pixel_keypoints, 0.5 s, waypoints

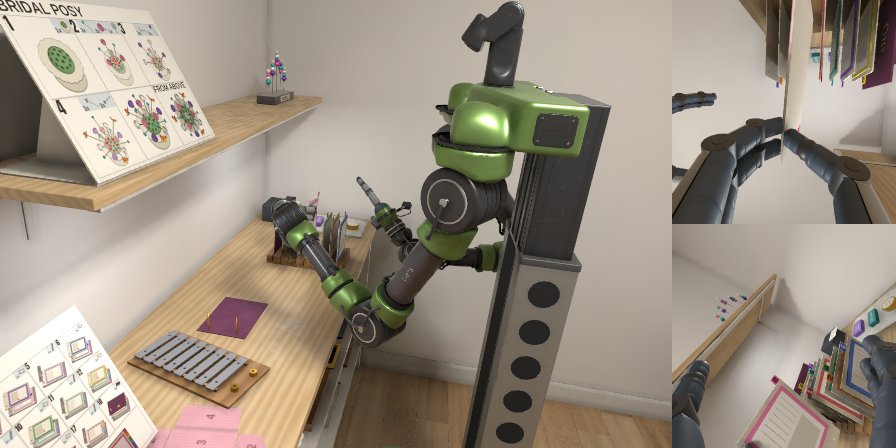R 102 -77 1523, -40 -50 77, 37 68 64, 126, tips 0 -80 142, 12 79 144, -12 79 144. L -87 -43 1481, 41 -5 91, -88 -29 38, 0, tips 0 7 145, 12 -7 146, -12 -6 146. Base. Camera 760, 6 -93 -36

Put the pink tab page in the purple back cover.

R549490499i500500500m500500500 L456416520477439509483444501t500476485i500517491m500519491 B500500500
